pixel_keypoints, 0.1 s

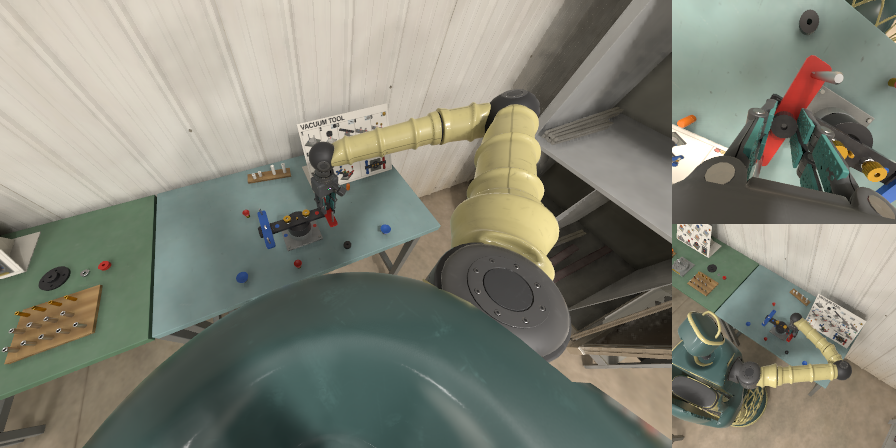R -38 -74 862, 0 55 84, -81 49 -32, 30. Base. Head -33 57. Camera 804, 0 -55 -84

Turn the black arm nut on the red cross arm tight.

R488437500491469492487470509 B500500500 E500500
